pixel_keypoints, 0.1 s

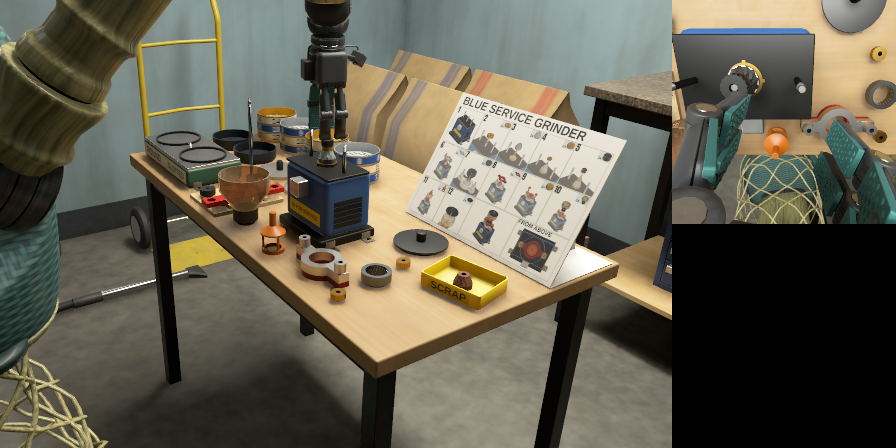R -18 -192 1295, -2 91 42, 30 40 -87, 66. Base. Camera 611, 2 -91 -41

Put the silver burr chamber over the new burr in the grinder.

R490292477471376474507394480 B500500500
